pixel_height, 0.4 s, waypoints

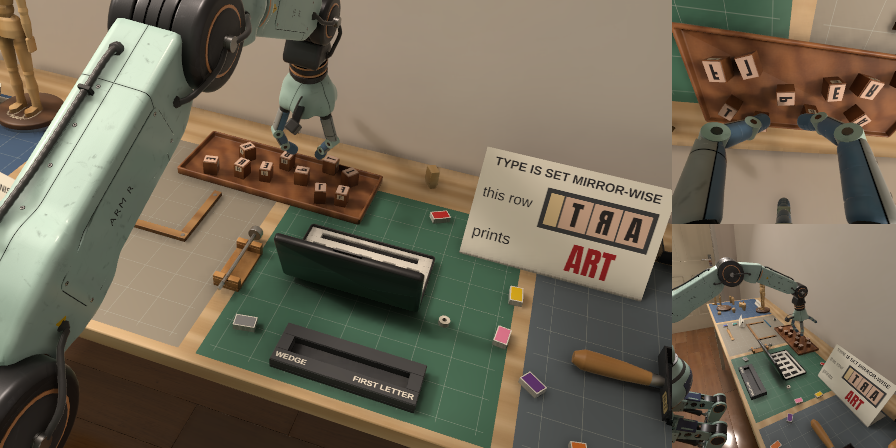R -3 623 950, 4 98 17, -73 -9 67, 94, tips 0 -27 147, 23 13 147, -98 56 127. Base. Camera 694, 5 64 76, 100 -7 0

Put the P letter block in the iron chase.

R304151061488498503499t500500500i500500500m499500499
